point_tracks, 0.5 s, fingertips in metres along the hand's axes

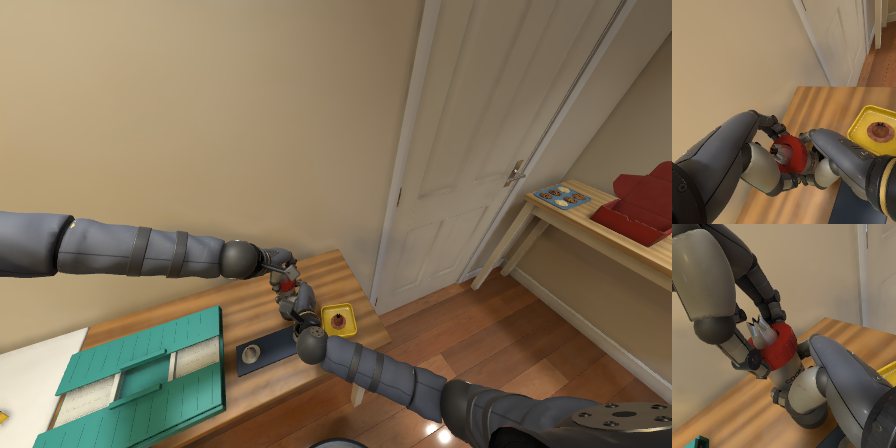R -157 206 671, -77 10 63, 46 -61 65, 25, tips 15 26 123, 23 63 124, 6 68 125, -10 44 56, -22 41 51. L -142 153 615, -1 76 65, -28 62 -73, 51, tips 15 -13 124, 24 -79 125, 6 -80 125, -10 -42 56, -22 -41 51. Base. Camera 1564, 0 -76 -65
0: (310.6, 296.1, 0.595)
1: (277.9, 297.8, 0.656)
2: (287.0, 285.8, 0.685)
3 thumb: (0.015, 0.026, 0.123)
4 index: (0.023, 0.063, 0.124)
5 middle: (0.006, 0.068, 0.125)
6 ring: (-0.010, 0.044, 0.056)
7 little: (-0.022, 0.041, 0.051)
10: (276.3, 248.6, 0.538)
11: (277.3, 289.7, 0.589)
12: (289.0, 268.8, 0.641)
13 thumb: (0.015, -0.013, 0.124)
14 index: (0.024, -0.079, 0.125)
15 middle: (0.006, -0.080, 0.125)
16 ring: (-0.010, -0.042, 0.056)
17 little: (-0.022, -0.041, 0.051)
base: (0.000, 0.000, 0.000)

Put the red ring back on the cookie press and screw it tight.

0: (310.8, 295.9, 0.595)
1: (279.7, 295.5, 0.661)
2: (285.7, 287.7, 0.680)
3 thumb: (0.014, 0.055, 0.113)
4 index: (0.023, 0.056, 0.122)
5 middle: (0.005, 0.052, 0.117)
6 ring: (-0.010, 0.043, 0.055)
7 little: (-0.021, 0.042, 0.051)
10: (276.7, 249.0, 0.537)
11: (275.4, 285.5, 0.599)
12: (292.2, 272.9, 0.631)
13 thumb: (0.019, -0.056, 0.111)
14 index: (0.022, -0.057, 0.120)
15 middle: (0.006, -0.058, 0.118)
17 little: (-0.021, -0.041, 0.052)
